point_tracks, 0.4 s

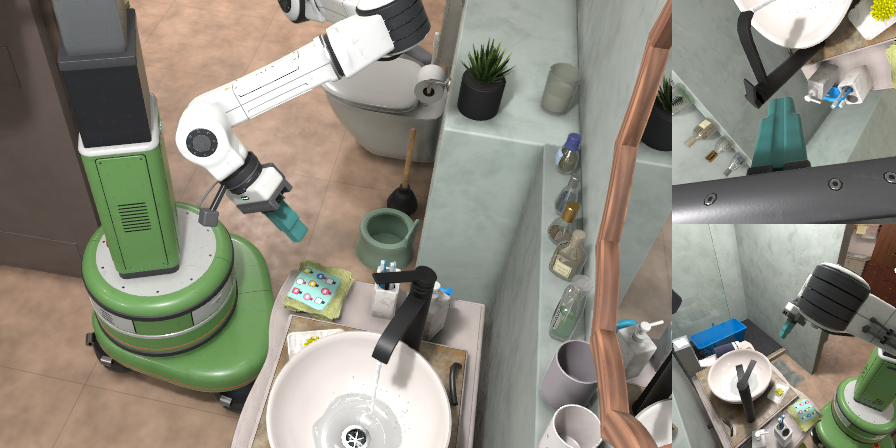R -64 12 1174, 60 66 45, -64 6 77, 0. Camera 1961, 4 -67 -74
0: (247.7, 179.9, 1.120)
1: (299.5, 230.0, 1.166)
2: (292.2, 230.6, 1.182)

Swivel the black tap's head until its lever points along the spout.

0: (277.0, 192.4, 1.142)
1: (335.3, 234.4, 1.179)
2: (327.6, 238.4, 1.193)
